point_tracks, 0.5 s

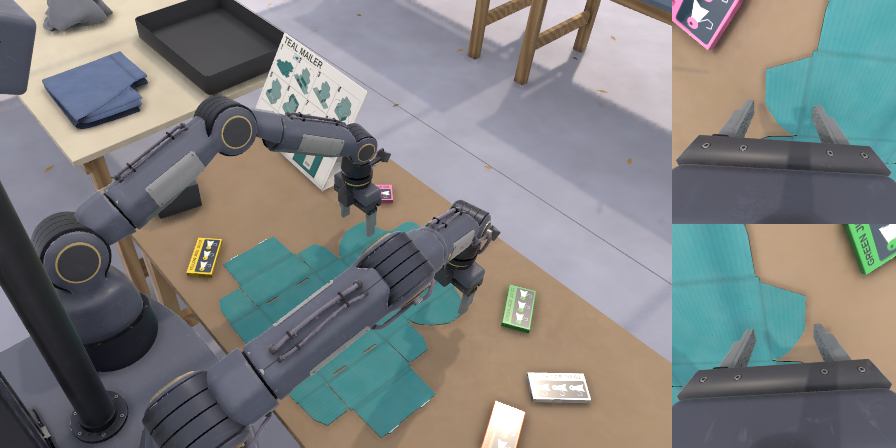R 235 149 1321, -3 68 73, 64 57 -51, 78. L 51 -7 1476, 3 73 69, 64 51 -57, 78. Base. Camera 1098, 0 -70 -71
0: (456.4, 257.4, 1.233)
1: (430.1, 279.5, 1.346)
2: (464.2, 308.8, 1.296)
10: (356.2, 180.5, 1.394)
11: (370.6, 230.8, 1.448)
12: (343.1, 209.4, 1.504)
base: (0.000, 0.000, 0.000)

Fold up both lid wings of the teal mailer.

0: (454.0, 272.6, 1.261)
1: (428.6, 292.9, 1.374)
2: (461.8, 322.1, 1.325)
10: (355.9, 194.9, 1.421)
11: (370.1, 243.7, 1.476)
12: (342.9, 222.4, 1.532)
